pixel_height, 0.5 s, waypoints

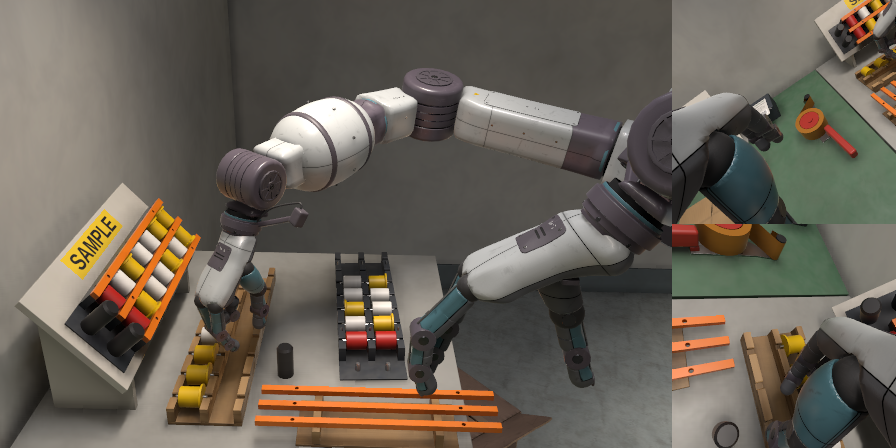R -147 632 947, 21 96 20, -69 29 -67, 20, tips 21 30 153, 23 86 155, 9 54 92. L 157 391 525, 0 100 0, 100 0 -4, 119, tips 22 14 152, 30 -130 154, 6 -130 154. Base. Camera 726, 0 42 91, 100 0 0

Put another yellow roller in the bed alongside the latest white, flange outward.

R195364085496423502499t500500500i500500500m500500500 L503368335500500500500 B500500500
